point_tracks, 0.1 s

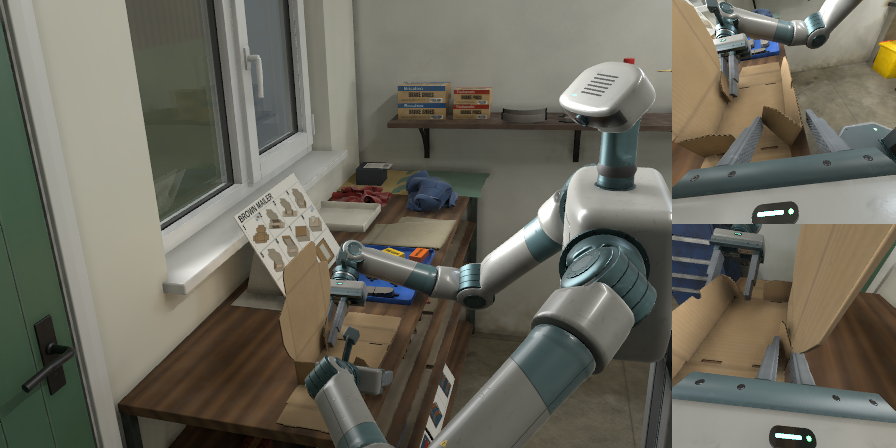R -24 280 1577, -25 75 -61, -94 -4 34, 17. L 69 321 1404, 31 16 94, 95 6 -32, 80. Base. Camera 821, -6 -94 -34
0: (337.3, 298.2, 1.650)
1: (332.2, 340.1, 1.570)
2: (317.9, 338.6, 1.583)
10: (351.0, 376.1, 1.292)
11: (389.8, 376.1, 1.388)
12: (344.7, 369.9, 1.420)
base: (0.000, 0.000, 0.000)

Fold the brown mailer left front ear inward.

0: (338.0, 303.2, 1.651)
1: (333.0, 346.2, 1.576)
2: (319.1, 344.6, 1.588)
10: (350.4, 375.2, 1.296)
11: (389.1, 375.4, 1.392)
12: (344.1, 369.2, 1.424)
